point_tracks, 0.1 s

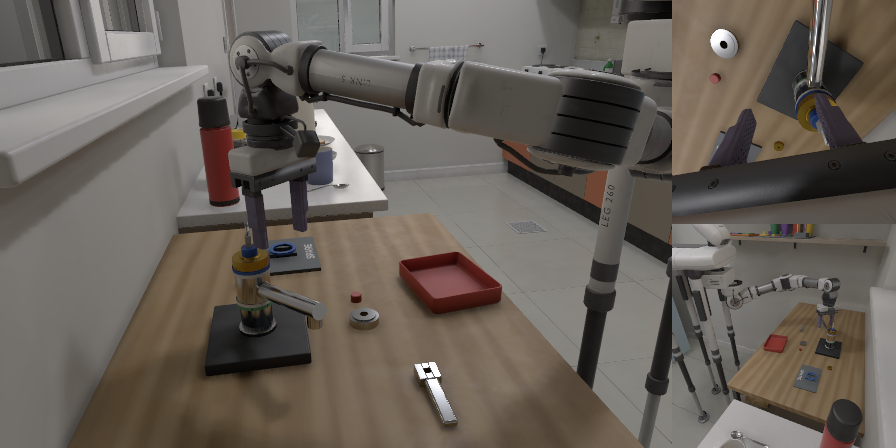R -76 9 693, 5 93 36, -65 30 -69, 63. Base. Camera 413, -5 -93 -35
0: (271.3, 143.0, 0.650)
1: (301.1, 220.4, 0.722)
2: (256.7, 239.5, 0.664)
base: (0.000, 0.000, 0.000)

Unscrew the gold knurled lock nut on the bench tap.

0: (246.1, 120.9, 0.635)
1: (281.5, 203.5, 0.702)
2: (228.3, 218.9, 0.653)
